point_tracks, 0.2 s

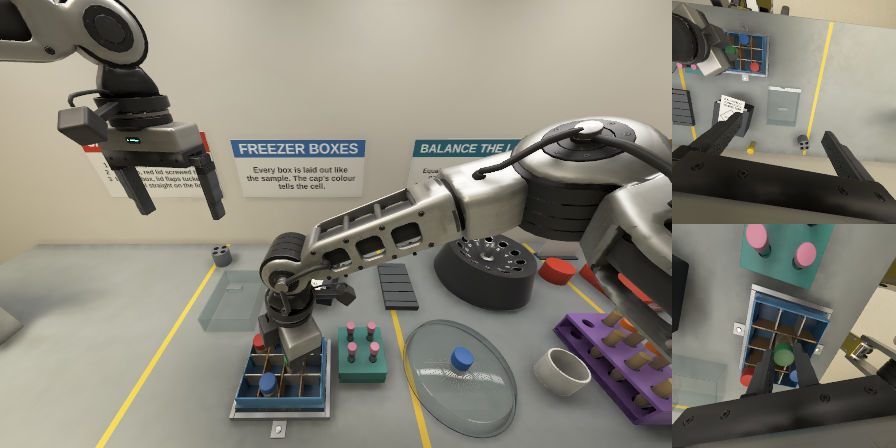R -76 228 387, -9 86 50, 50 47 -72, 26. L -241 -25 348, 0 84 55, -99 -7 10, 110. Base. Camera 481, 0 -84 -55
0: (290.1, 308.5, 0.327)
1: (286.5, 343.5, 0.404)
2: (296.1, 367.3, 0.371)
10: (143.6, 123.6, 0.282)
11: (142.2, 204.7, 0.354)
12: (219.4, 209.5, 0.341)
base: (0.000, 0.000, 0.000)

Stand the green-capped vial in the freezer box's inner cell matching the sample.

0: (290.9, 312.6, 0.333)
1: (287.6, 347.3, 0.408)
2: (296.2, 368.8, 0.378)
